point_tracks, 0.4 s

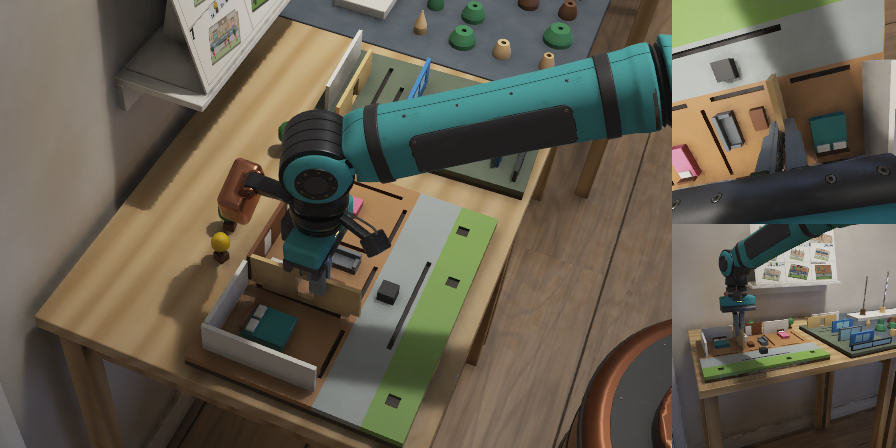R -21 75 1247, 0 67 74, -39 68 -62, 5. Camera 1830, 5 -66 -75
0: (317.8, 218.2, 1.159)
1: (322.6, 274.0, 1.255)
2: (314.8, 287.9, 1.240)

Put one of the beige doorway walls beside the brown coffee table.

0: (310.0, 219.1, 1.165)
1: (314.6, 276.0, 1.260)
2: (308.3, 287.0, 1.248)
